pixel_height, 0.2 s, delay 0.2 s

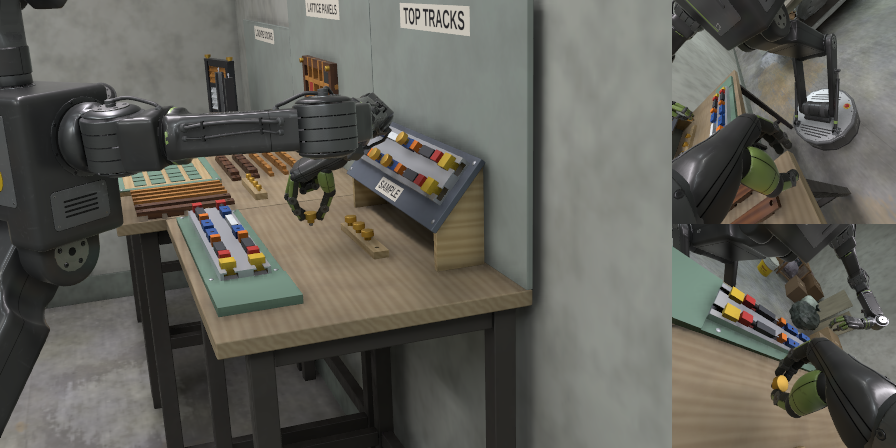R -73 433 1575, -8 98 21, -99 -10 10, 18, tips 15 30 124, 23 63 125, 6 63 126, -10 44 55, -22 42 50. L -556 450 1909, 0 100 0, -20 0 98, 30, tips 15 -24 124, 24 -69 125, 6 -70 125, -10 -40 66, -21 -39 60. Base. Camera 516, -2 28 96, 100 6 0

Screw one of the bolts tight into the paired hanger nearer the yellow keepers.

R285212083500466501485t501514496i499495498m500492497r500499501l500500500 L102192066500500500500t500500500i500500500m500500500r500500500l500500500 B500500500
